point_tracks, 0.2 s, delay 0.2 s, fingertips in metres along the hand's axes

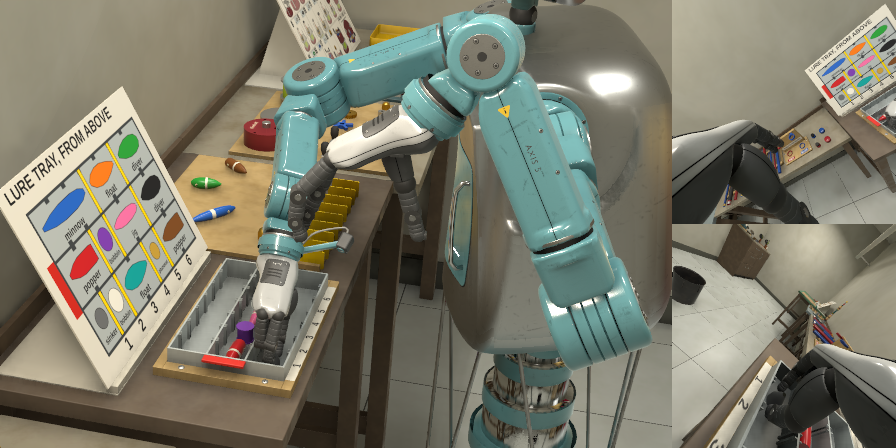R -89 185 1573, -9 93 35, -22 32 -92, 13, tips 16 27 124, 15 65 126, 7 45 63. L 24 3 1130, -5 89 45, 100 5 2, 96, tips 15 12 123, 21 -106 124, 4 -106 125. Base. Camera 900, 5 -89 -45
0: (277.7, 276.1, 1.531)
1: (274.8, 349.4, 1.588)
2: (268.5, 359.4, 1.558)
3 thumb: (0.016, 0.027, 0.124)
4 index: (0.015, 0.065, 0.126)
5 middle: (0.007, 0.045, 0.063)
10: (366.7, 115.3, 1.076)
11: (416.2, 229.3, 1.131)
12: (301.4, 223.4, 1.129)
13 thumb: (0.015, 0.012, 0.123)
14 index: (0.021, -0.106, 0.124)
15 middle: (0.004, -0.106, 0.125)
base: (0.000, 0.000, 0.000)

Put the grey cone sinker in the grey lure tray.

0: (282.5, 266.7, 1.553)
1: (276.0, 347.4, 1.592)
2: (266.7, 354.6, 1.540)
3 thumb: (0.015, 0.013, 0.124)
4 index: (0.015, 0.080, 0.125)
5 middle: (0.006, 0.043, 0.073)
10: (366.6, 115.3, 1.076)
11: (416.1, 229.2, 1.131)
12: (301.4, 223.4, 1.129)
